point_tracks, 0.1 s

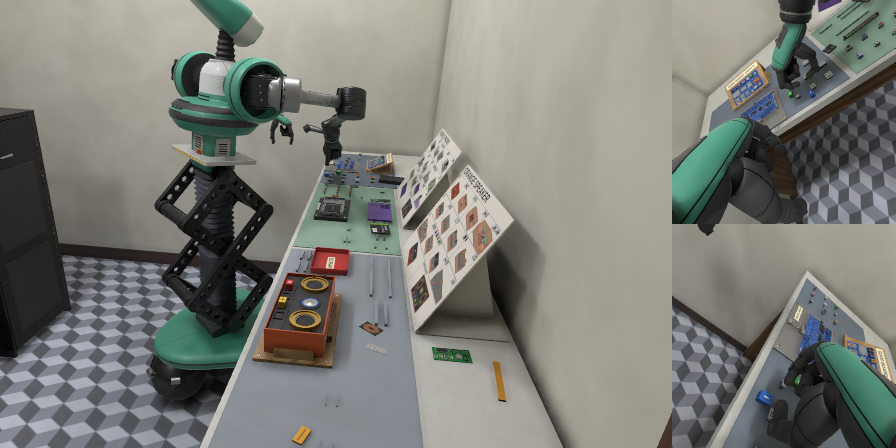R -35 -253 1959, -6 93 37, 9 -37 93, 10, tips 18 30 106, 18 65 108, 7 44 74, -10 40 66, -21 39 59. L -239 -368 2010, -5 93 37, -100 -5 -2, 41, tips 15 -9 125, 15 -85 126, 6 -43 74, -10 -40 66, -21 -39 60. Base. Camera 1347, 5 -93 -37
0: (328.4, 137.0, 1.914)
1: (326.6, 165.4, 1.945)
2: (327.3, 163.7, 1.973)
3: (0.018, 0.030, 0.106)
4: (0.018, 0.065, 0.108)
5: (0.007, 0.044, 0.074)
6: (-0.010, 0.040, 0.066)
7: (-0.021, 0.039, 0.059)
10: (281.5, 112.8, 1.965)
11: (274.5, 139.9, 2.009)
12: (288.1, 140.7, 2.010)
13: (0.015, -0.009, 0.125)
14: (0.015, -0.085, 0.126)
15: (0.006, -0.043, 0.074)
16: (-0.010, -0.040, 0.066)
17: (-0.021, -0.039, 0.060)
base: (0.000, 0.000, 0.000)

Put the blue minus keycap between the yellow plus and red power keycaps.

0: (328.2, 138.5, 1.917)
1: (326.5, 166.9, 1.948)
2: (327.2, 165.1, 1.976)
4: (0.017, 0.065, 0.108)
7: (-0.021, 0.039, 0.058)
10: (281.6, 112.9, 1.965)
11: (274.5, 140.0, 2.009)
12: (288.1, 140.7, 2.010)
14: (0.015, -0.086, 0.126)
17: (-0.021, -0.039, 0.059)
